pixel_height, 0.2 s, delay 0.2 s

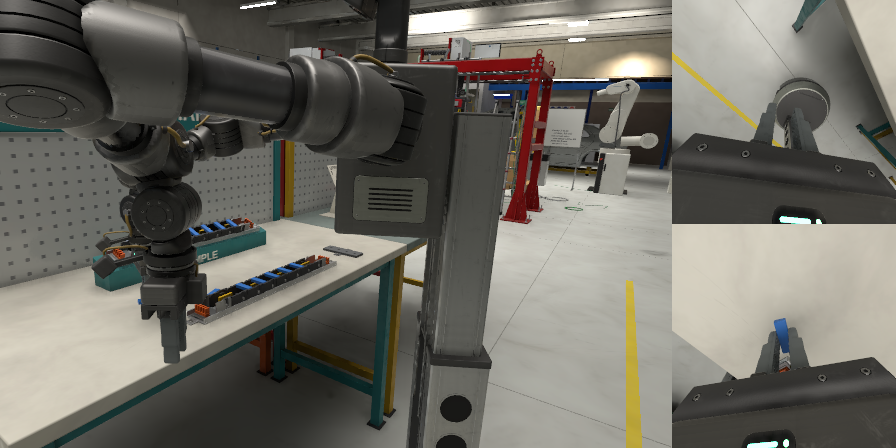R -419 410 918, -1 100 0, -55 -1 83, 14. L -223 331 561, 0 100 0, -6 0 100, 22. Base. Camera 476, 1 23 97, 100 -4 0

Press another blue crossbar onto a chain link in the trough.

R187286073500566500486 L175347146500500500500 B500500500
